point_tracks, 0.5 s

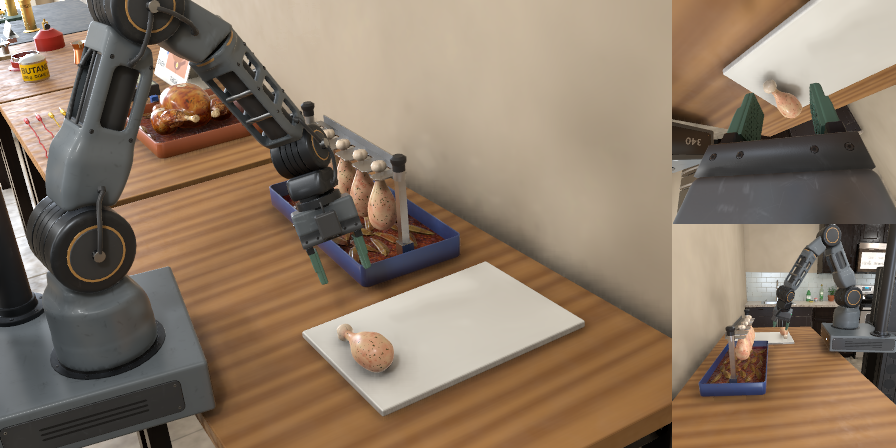R 11 66 1302, 34 93 14, 94 -35 4, 58. Base. Camera 734, -10 -89 -44
0: (315.3, 192.9, 1.284)
1: (318.2, 275.0, 1.300)
2: (366.0, 257.1, 1.303)
base: (0.000, 0.000, 0.000)

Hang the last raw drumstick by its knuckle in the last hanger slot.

0: (329.1, 214.3, 1.239)
1: (330.0, 300.8, 1.217)
2: (379.0, 284.7, 1.240)
